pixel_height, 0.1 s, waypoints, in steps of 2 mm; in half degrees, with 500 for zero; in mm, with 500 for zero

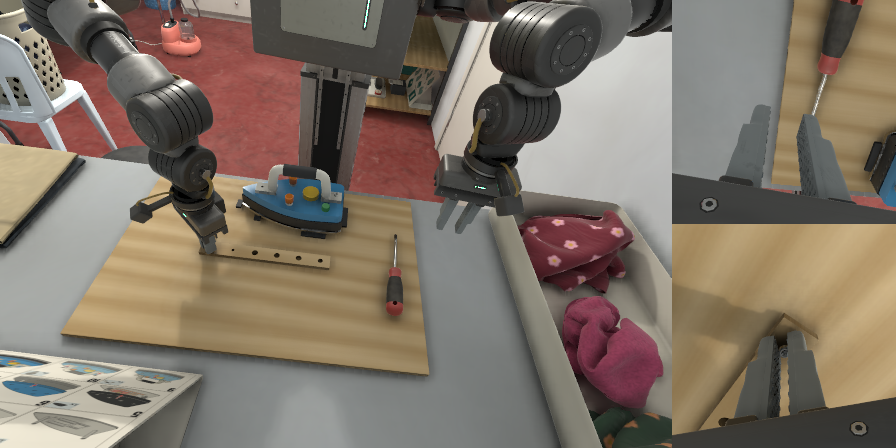R -196 553 402, 0 100 0, -70 0 72, 8. L 244 403 371, 0 100 0, -98 0 18, 22. Camera 1367, 8 75 65, 99 -11 0

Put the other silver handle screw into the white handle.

R206238415500500500492 L449223482500500500500
